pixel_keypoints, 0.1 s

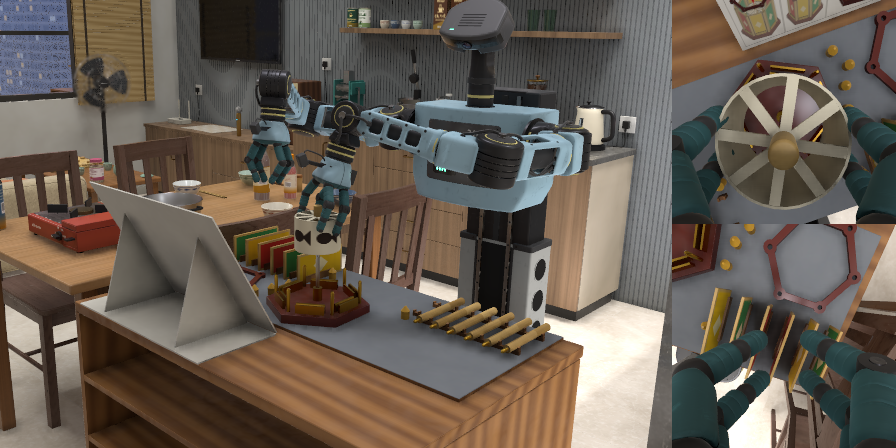R -162 -111 1791, -9 99 10, -92 -12 39, 24, tips 19 -20 131, 19 20 131, -19 20 131, -19 -20 131. L -36 -5 1551, -31 95 11, -44 -25 86, 83, tips 19 50 131, 19 -50 131, -19 -50 131, -19 49 131. Base. Camera 590, 2 -97 -25

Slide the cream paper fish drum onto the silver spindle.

R436354500441430499423428501t500499500i500501500m500501500r500500500 L499428504473503500491519508t500494501i500512501m500513501r500489501 B500500500
